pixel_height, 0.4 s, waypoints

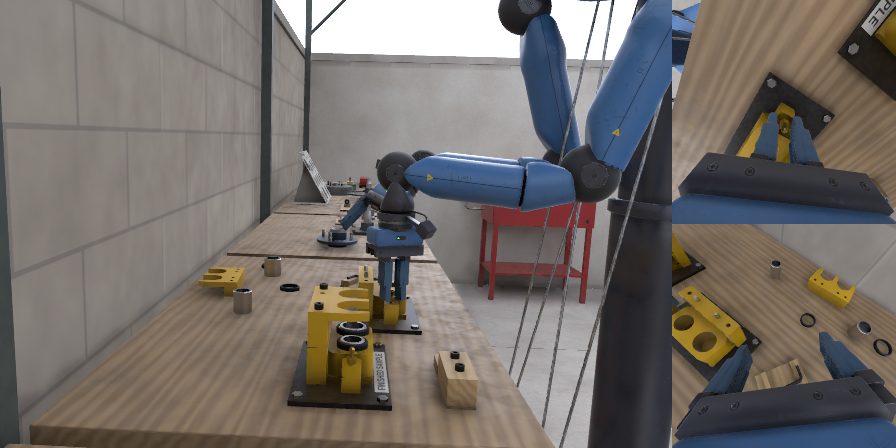R 64 211 1297, -65 67 -36, -66 -26 70, 94. L 113 283 1045, 0 100 -1, -94 0 -34, 20. Base. Camera 348, 0 15 99, 100 -3 0

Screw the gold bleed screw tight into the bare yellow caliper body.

L392292065500403500500 B500500500
